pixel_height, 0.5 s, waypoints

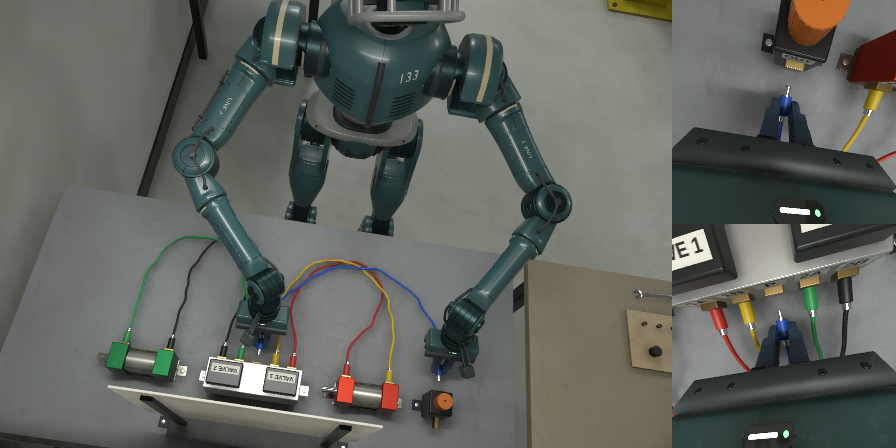R -42 1292 302, -5 94 -32, -99 -1 12, 13. L 376 1292 250, -4 95 -32, -99 1 13, 13. Base. Camera 1343, 9 90 42, 99 -10 0

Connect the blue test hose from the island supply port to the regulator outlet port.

R258350052500500500487 L438378053500500500487 B500500500
